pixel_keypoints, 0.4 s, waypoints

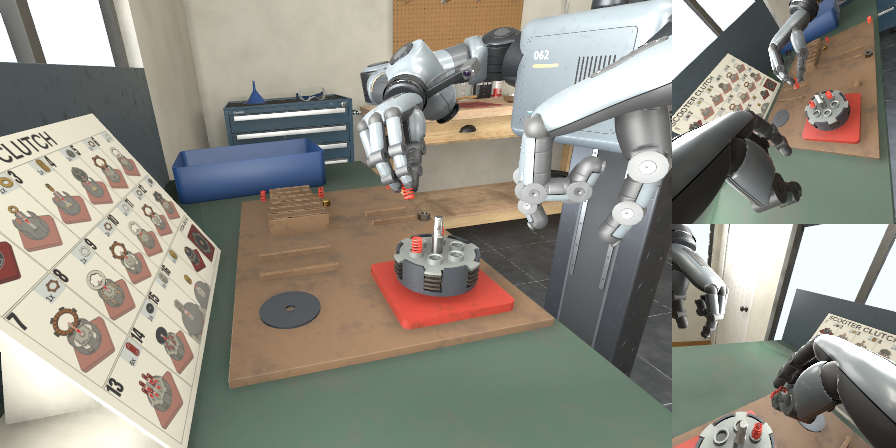R 90 -58 484, 13 98 -15, -68 -2 -74, 3, tips 17 37 123, 24 58 125, 6 55 124, -13 42 57. L 188 -3 304, 6 92 38, 82 17 -55, 21, tips 17 -21 123, 26 -72 125, 6 -44 75, -13 -41 66. Base. Camera 310, -6 -92 -38

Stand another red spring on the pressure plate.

R584285375591437454581439466t502511497i500494498m500497499r500501499 L763250497761499502708489494t500500500i500500500m500501500r500500499 B500500500
